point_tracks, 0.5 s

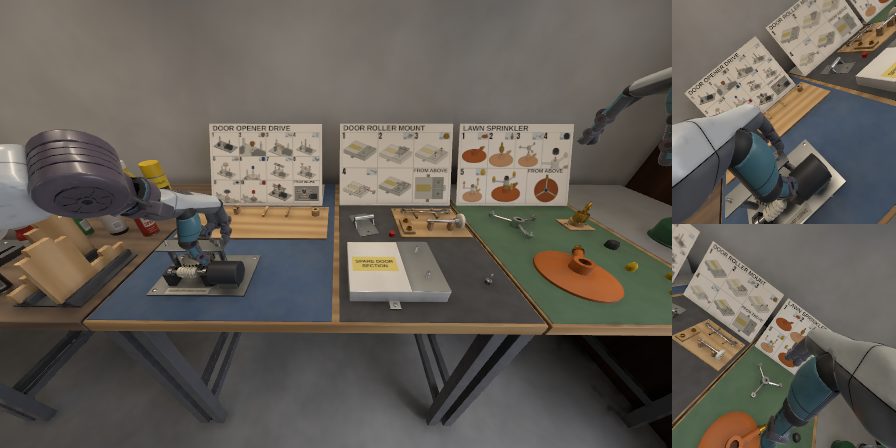R 587 -160 455, 0 82 57, -8 -56 82, 119, tips 21 -14 152, 30 130 154, 6 130 155. L -273 51 501, 0 80 60, -23 59 -78, 31, tips 21 -24 153, 21 -97 155, 9 -54 93. Base. Head -5 34. Camera 430, 0 -82 -57
0: (674.6, 73.0, 0.387)
1: (668.5, 154.8, 0.398)
2: (589.3, 135.8, 0.512)
3: (0.021, -0.014, 0.152)
4: (0.030, 0.130, 0.154)
5: (0.006, 0.130, 0.155)
10: (192.5, 199.5, 0.429)
11: (205.3, 253.6, 0.482)
12: (220.3, 238.4, 0.521)
13: (0.021, -0.024, 0.153)
14: (0.021, -0.097, 0.155)
15: (0.009, -0.054, 0.093)
base: (0.000, 0.000, 0.000)
head: (-0.079, 0.601)

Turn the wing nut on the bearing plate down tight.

0: (674.7, 72.9, 0.387)
1: (668.6, 154.8, 0.398)
2: (589.3, 135.7, 0.512)
10: (173.4, 204.5, 0.414)
11: (189.4, 259.2, 0.467)
12: (205.1, 244.1, 0.504)
13: (0.021, -0.023, 0.153)
14: (0.021, -0.089, 0.154)
head: (-0.082, 0.600)
